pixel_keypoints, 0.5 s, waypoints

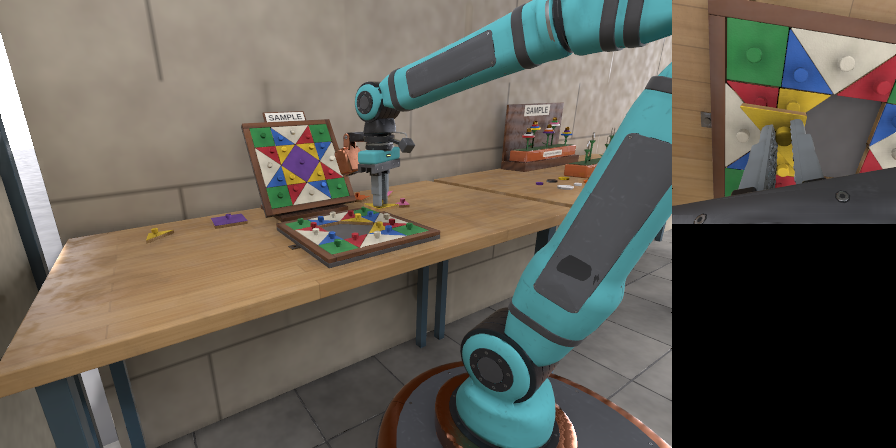R 107 -58 849, 6 95 30, -64 27 -72, 15. Camera 286, -4 -95 -29

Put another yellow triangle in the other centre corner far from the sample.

R508410448513487447506491451
